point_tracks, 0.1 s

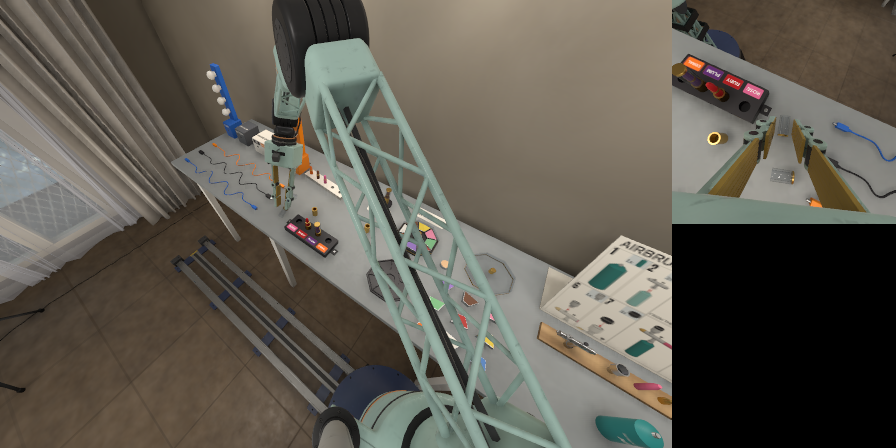R -224 -93 940, -14 86 50, -94 -27 20, 34. Base. Camera 767, 0 -59 -81
0: (282.4, 173.3, 0.881)
1: (287.4, 202.6, 0.935)
2: (276.0, 199.3, 0.946)
base: (0.000, 0.000, 0.000)

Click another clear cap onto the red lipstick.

0: (282.4, 177.8, 0.893)
1: (287.3, 206.5, 0.947)
2: (276.1, 203.2, 0.958)
